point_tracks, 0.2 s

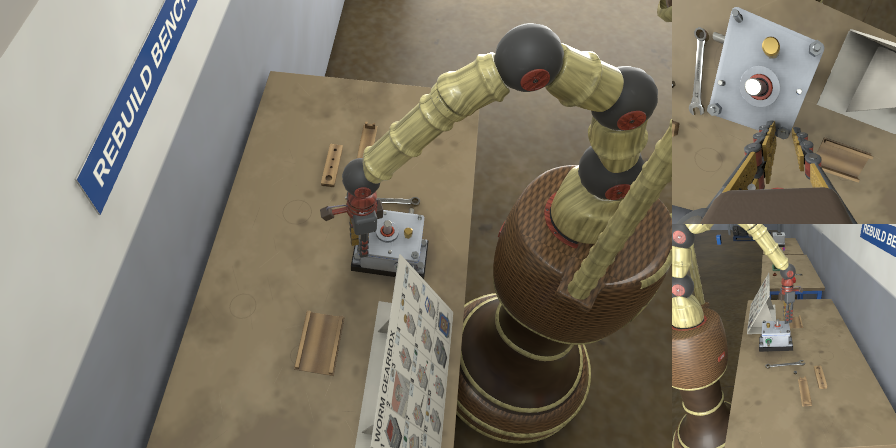R 63 52 1517, 3 54 84, 21 82 -53, 26. Base. Camera 1465, -4 -53 -85
0: (360.7, 217.6, 1.415)
1: (358.5, 236.2, 1.529)
2: (362.9, 251.9, 1.504)
base: (0.000, 0.000, 0.000)

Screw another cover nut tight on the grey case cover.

0: (360.9, 217.4, 1.416)
1: (357.7, 235.2, 1.531)
2: (363.8, 252.4, 1.504)
